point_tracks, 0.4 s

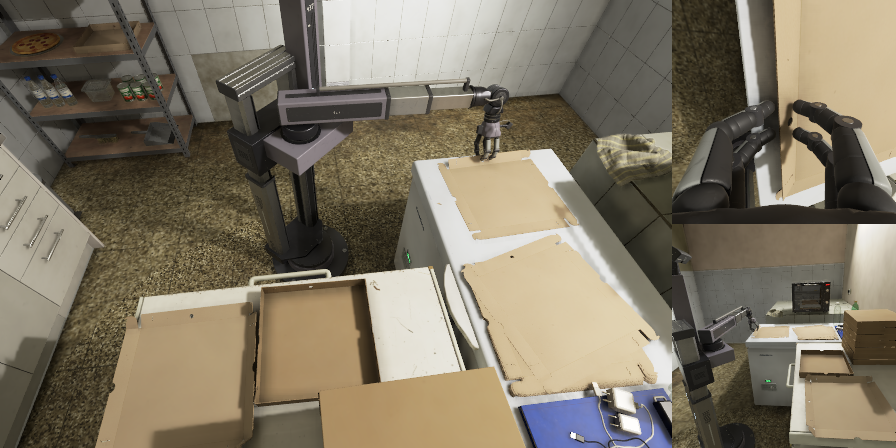R 626 -288 1432, 7 81 58, 15 56 -81, 19, tips 18 -18 147, 18 18 147, -18 18 146, -18 -18 147. Camera 990, -2 -61 -80
0: (488.9, 126.8, 1.363)
1: (481.1, 152.8, 1.448)
2: (485.8, 156.5, 1.416)
3: (0.018, -0.018, 0.147)
4: (0.018, 0.018, 0.147)
5: (-0.018, 0.018, 0.146)
6: (-0.018, -0.018, 0.147)

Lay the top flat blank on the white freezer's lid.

0: (489.5, 129.1, 1.362)
1: (479.4, 151.8, 1.461)
2: (483.6, 157.0, 1.434)
3: (0.018, -0.017, 0.147)
5: (-0.018, 0.017, 0.146)
6: (-0.018, -0.019, 0.146)
